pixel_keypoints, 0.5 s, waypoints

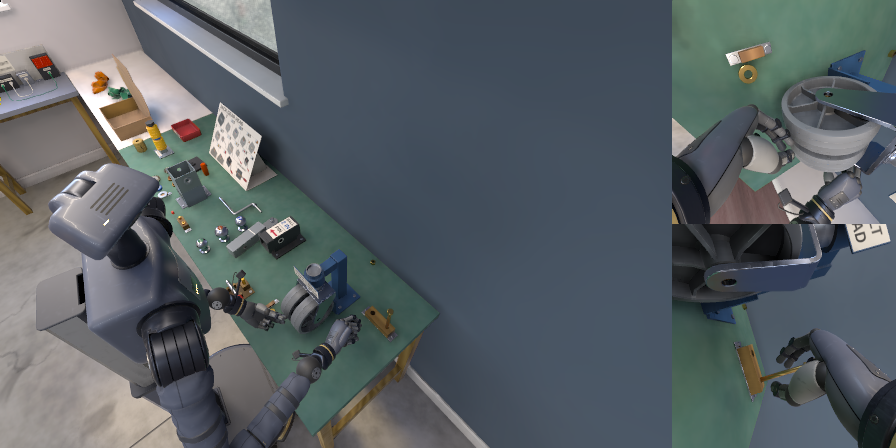R 66 360 1112, 73 21 65, 12 -98 19, 28, tips 14 25 124, 23 68 125, 6 68 125, -10 40 66, -21 39 60. L -187 327 1149, 94 24 -24, -11 -45 -89, 3, tips 15 -38 124, 23 -56 126, 6 -56 125, -10 -40 66, -21 -39 60. Base. Camera 1178, -2 -65 -76

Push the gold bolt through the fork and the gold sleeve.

R494672526528668501524651505t500500500i500500499m500500500l500500500 L415624500444637496446640504t500500500i500500499m500500500r500500500l500500500
